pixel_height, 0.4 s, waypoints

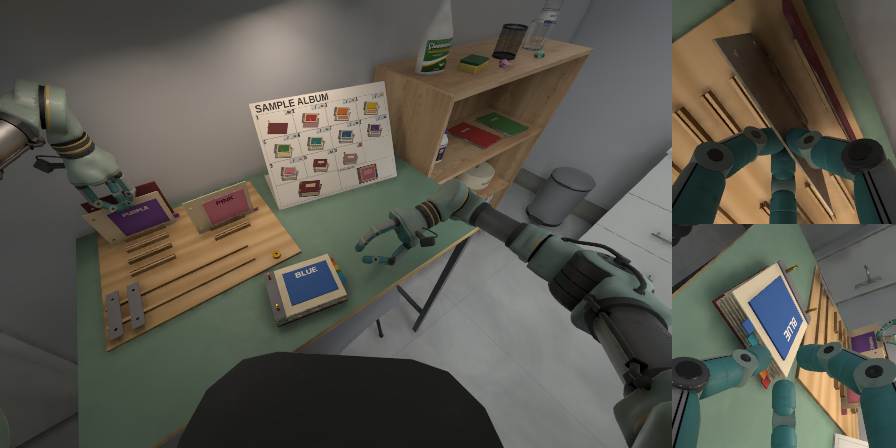R 63 478 367, -87 33 -36, -49 -51 71, 22, tips 0 -19 146, 17 9 147, -16 9 146. L -516 432 473, -4 100 5, -57 -6 82, 1, tips 0 10 147, 7 -4 147, -6 -4 147. Base. Camera 559, 0 73 68, 100 0 0

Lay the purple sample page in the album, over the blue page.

R362250081500500500499t500500500i500500500m500500500 L120201132500500500508t500483490i479512485m518511486 B500500500
